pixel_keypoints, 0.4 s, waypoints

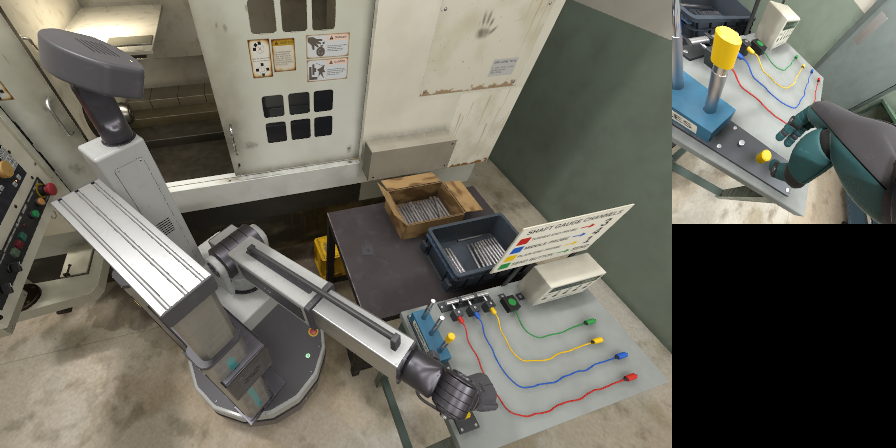R 322 424 795, -4 64 76, 96 -19 21, 28, tips 15 26 122, 24 69 123, 7 69 123, -8 31 78, -18 32 70. Base. Camera 1020, 3 -65 -76

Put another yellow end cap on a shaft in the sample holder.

R636735550610757544628747544t500499500i500500500m500500500r500500500l500500500 B500500500
